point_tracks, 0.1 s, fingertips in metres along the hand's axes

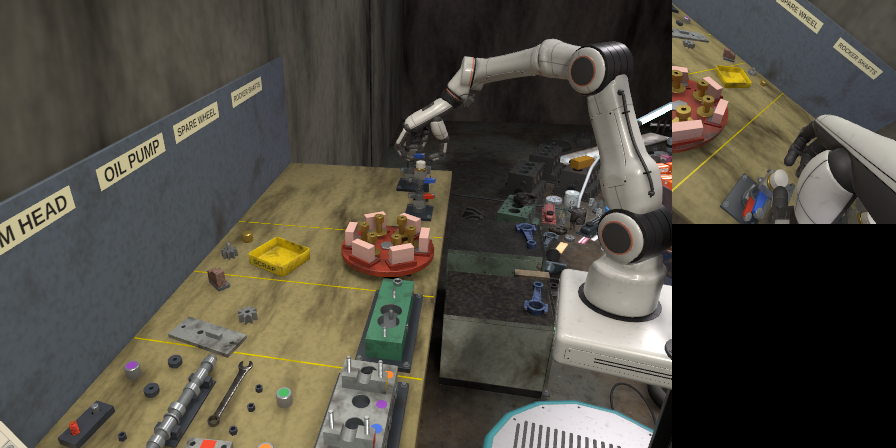R 258 -188 1571, 3 90 43, -99 -3 14, 20, tips 24 37 154, 24 96 157, 9 61 104, -14 57 90, -30 56 82. Camera 737, -4 -89 -46
0: (421.6, 122.1, 1.519)
1: (426.8, 161.2, 1.568)
2: (413.3, 161.0, 1.574)
3 thumb: (0.024, 0.037, 0.154)
4 index: (0.024, 0.096, 0.157)
5 middle: (0.009, 0.061, 0.104)
6 ring: (-0.014, 0.057, 0.090)
7 little: (-0.030, 0.056, 0.082)

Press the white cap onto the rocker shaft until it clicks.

0: (421.5, 122.8, 1.520)
1: (426.7, 161.9, 1.569)
2: (413.1, 161.7, 1.575)
5 middle: (0.009, 0.061, 0.105)
6 ring: (-0.014, 0.057, 0.093)
7 little: (-0.030, 0.056, 0.084)
